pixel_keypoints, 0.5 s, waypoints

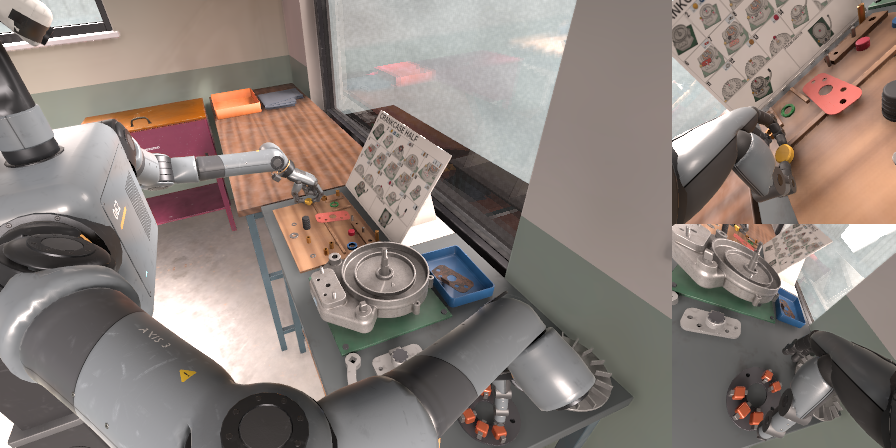R 272 271 622, 8 82 56, 23 -56 79, 96, tips 17 -13 122, 29 106 123, 6 107 125, -13 40 66. L -98 -79 1312, 6 82 57, -97 18 -15, 11, tips 17 -27 107, 26 -65 109, 6 -44 66, -13 -41 58. Base. Camera 702, -8 -81 -58

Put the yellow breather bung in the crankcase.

R670667500t500500500i500500500m500500500r500500500 L469414452471463454476461454t500498499i500504499m500500500r500500500 B500500500
